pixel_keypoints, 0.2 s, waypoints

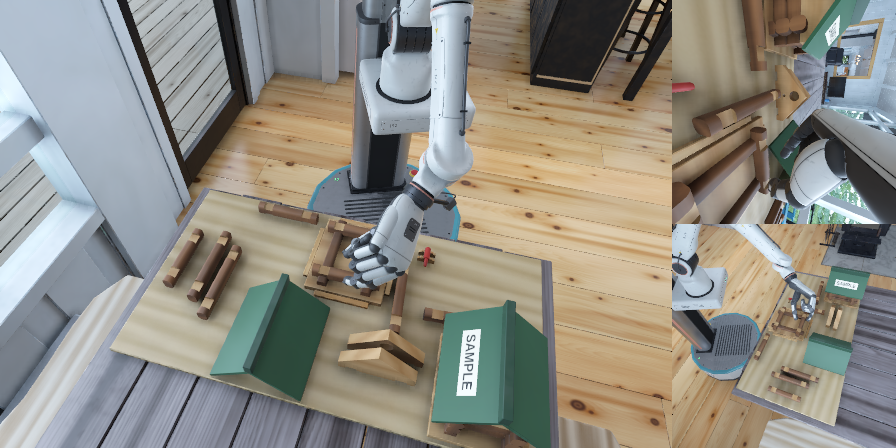R 33 89 939, -76 35 55, 0 84 -55, 24, tips 21 35 177, 21 99 178, 9 61 104, -14 57 94, -31 56 84. Base. Camera 872, 0 -64 -77

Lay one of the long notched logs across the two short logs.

R567528499519549492522573498t500500500i500499500m500500501r500500500l500500500 B500500500
